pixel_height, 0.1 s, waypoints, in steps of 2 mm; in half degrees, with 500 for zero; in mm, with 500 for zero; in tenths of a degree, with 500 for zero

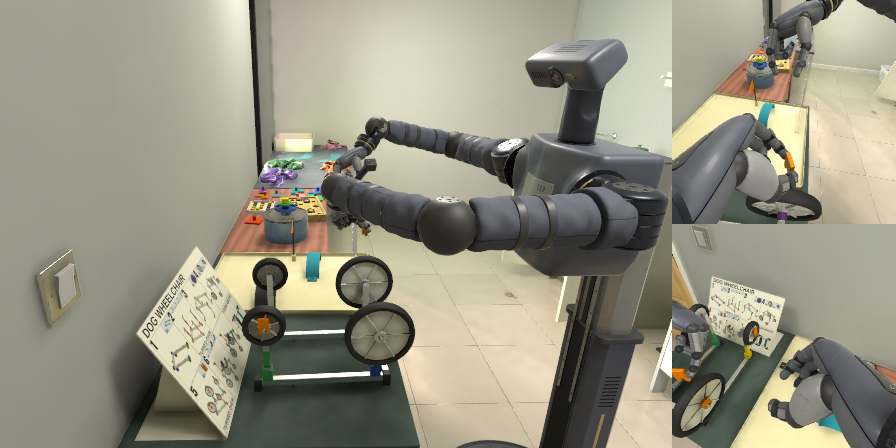R 41 353 1258, 7 87 -50, -99 0 -14, 16, tips 15 25 125, 15 69 126, 6 43 74, -10 40 66, -22 39 60. L 76 403 1079, 56 78 29, 47 0 -88, 9, tips 15 -30 124, 15 -62 125, 7 -45 62, -10 -43 56, -22 -42 51. Base. Camera 1523, 0 35 94, 100 -1 0

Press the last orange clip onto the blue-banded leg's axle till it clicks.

R347188585500500500501t500500500i500501500m500499500r500500500l500500500 L369234565496467503491t502482494i503518494m500500500r500500500l500500500 B500500500
